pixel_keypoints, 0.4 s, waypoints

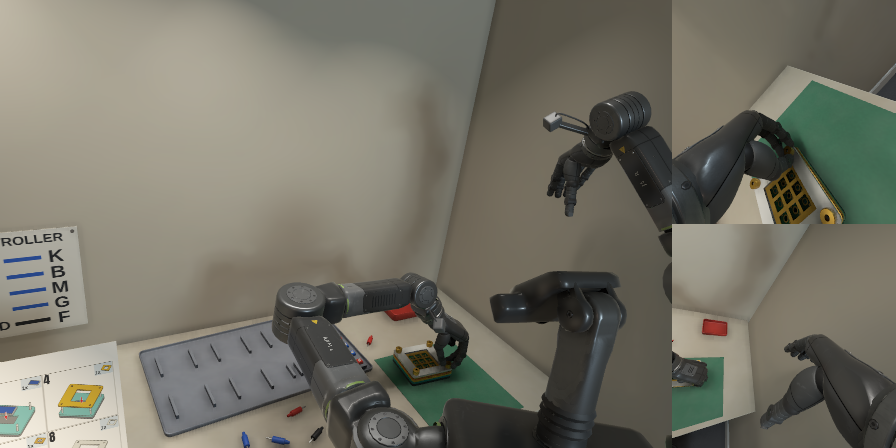R 465 -48 1009, -10 91 40, 14 -38 91, 96, tips 15 -12 123, 21 106 124, 4 106 125, -13 107 122, -28 104 102. L 272 336 1197, -9 92 39, -98 -1 -21, 3, tips 15 -38 123, 25 -60 126, 5 -53 123, -10 -43 56, -22 -42 51. Base. Camera 1599, 10 -91 -39

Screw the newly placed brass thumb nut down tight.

R741379499 L619642501607701505612705495t498487495i496514495m501499500r500501500l500500500 B500500500
